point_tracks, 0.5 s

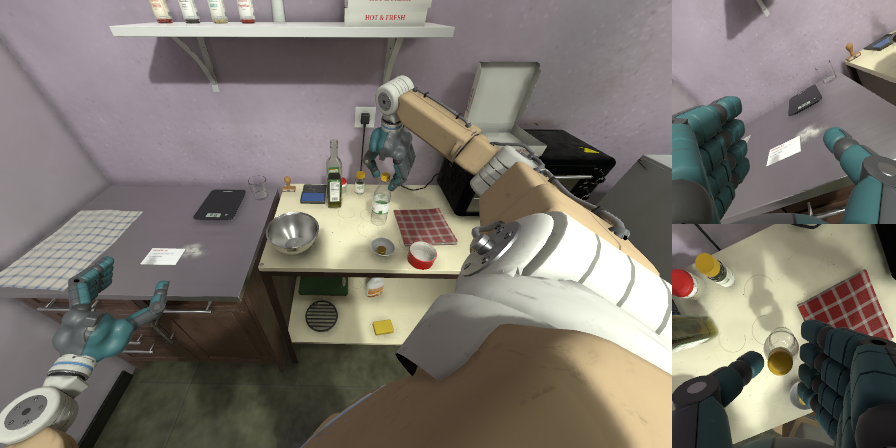R 174 -171 809, 11 56 82, 90 29 -32, 42, tips 0 -38 181, 43 30 184, 14 30 184, -14 30 184, -43 30 184. L -508 147 591, -8 -65 76, 84 37 40, 95, tips 0 62 180, 43 -59 183, 14 -59 183, -14 -59 183, -43 -59 183. Camera 641, 0 -74 -68
0: (388.9, 143.6, 0.710)
1: (377.3, 171.0, 0.819)
2: (395.0, 175.1, 0.799)
3: (0.000, -0.038, 0.181)
4: (0.043, 0.030, 0.184)
5: (0.014, 0.030, 0.184)
6: (-0.014, 0.030, 0.184)
7: (-0.043, 0.030, 0.184)
10: (98.7, 329.3, 0.500)
11: (157.6, 287.8, 0.614)
12: (102.9, 275.4, 0.568)
13: (0.000, 0.062, 0.180)
14: (0.043, -0.059, 0.183)
15: (0.014, -0.059, 0.183)
16: (-0.014, -0.059, 0.183)
17: (-0.043, -0.059, 0.183)

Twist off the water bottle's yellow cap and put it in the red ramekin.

0: (389.0, 143.8, 0.710)
1: (380.2, 171.8, 0.816)
2: (392.2, 174.6, 0.802)
3: (0.000, -0.028, 0.181)
4: (0.043, 0.019, 0.184)
5: (0.014, 0.019, 0.184)
6: (-0.014, 0.019, 0.184)
7: (-0.043, 0.019, 0.184)
10: (98.9, 329.2, 0.500)
11: (157.8, 287.7, 0.614)
12: (103.1, 275.3, 0.568)
14: (0.043, -0.059, 0.184)
15: (0.014, -0.059, 0.184)
16: (-0.014, -0.059, 0.184)
17: (-0.043, -0.059, 0.184)
